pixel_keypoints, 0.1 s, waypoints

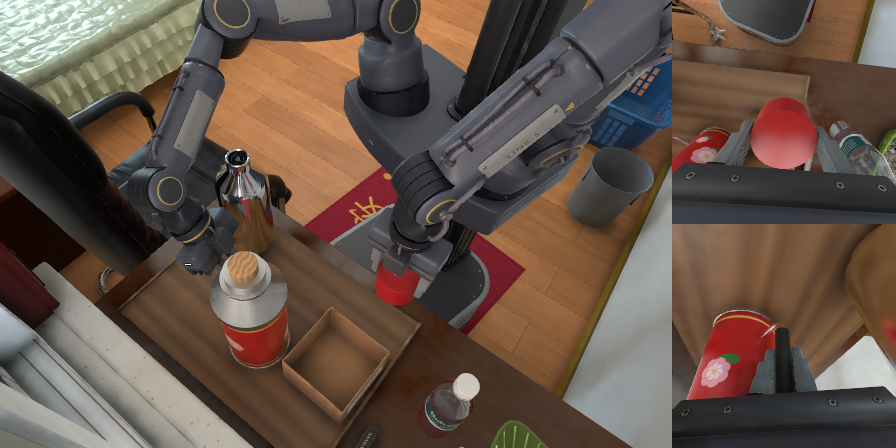R -173 90 874, 46 63 62, 32 -77 55, 17. L 100 83 765, -4 57 82, 81 50 -30, 69. Base. Camera 889, 5 -57 -82

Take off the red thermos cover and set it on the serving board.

R364511500402581503408563497 L562559592573627586530593576 B500500500
